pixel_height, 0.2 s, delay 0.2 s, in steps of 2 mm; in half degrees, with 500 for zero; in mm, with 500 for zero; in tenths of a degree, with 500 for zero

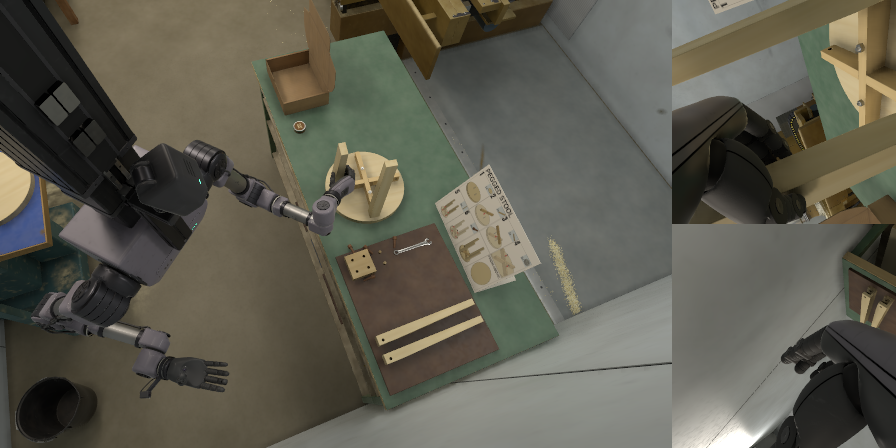R -298 1165 37, 56 -83 -8, 81 56 -19, 96, tips 15 -12 123, 26 105 124, 5 106 125, -16 106 122, -40 102 103. L 80 1281 764, -23 30 92, -97 -7 -22, 26, tips 15 -28 124, 23 -70 125, 5 -68 125, -12 -66 121, -32 -64 109. Base. Camera 2409, 5 92 40, 100 -5 0

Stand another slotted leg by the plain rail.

R202380622t500500500r500500500 L338174562501500501485t503465485i499518495m500512496r500504499l497502499 B500500500
